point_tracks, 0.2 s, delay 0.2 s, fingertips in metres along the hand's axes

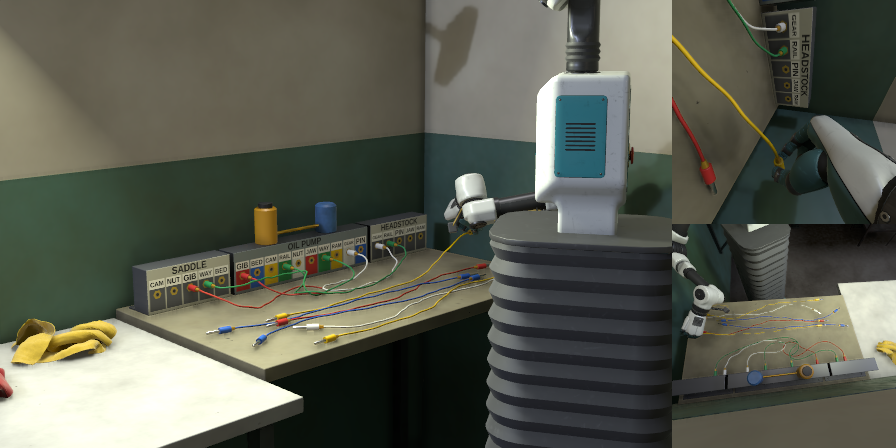R 365 17 2537, 55 54 64, -69 -14 71, 2, tips 15 34 124, 16 59 126, 7 44 64, -10 42 58, -22 41 53. Base. Camera 1442, -1 -98 -20
0: (448.8, 204.9, 2.460)
1: (472.9, 229.7, 2.530)
2: (466.4, 228.5, 2.545)
3 thumb: (0.015, 0.034, 0.124)
4 index: (0.016, 0.059, 0.126)
5 middle: (0.007, 0.044, 0.064)
6 ring: (-0.010, 0.042, 0.058)
7 little: (-0.022, 0.041, 0.053)
base: (0.000, 0.000, 0.000)

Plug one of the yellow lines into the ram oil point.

0: (448.7, 206.9, 2.461)
1: (472.6, 231.6, 2.531)
2: (466.7, 230.5, 2.545)
3 thumb: (0.016, 0.042, 0.122)
4 index: (0.017, 0.052, 0.124)
5 middle: (0.007, 0.044, 0.066)
6 ring: (-0.010, 0.041, 0.059)
7 little: (-0.022, 0.041, 0.054)
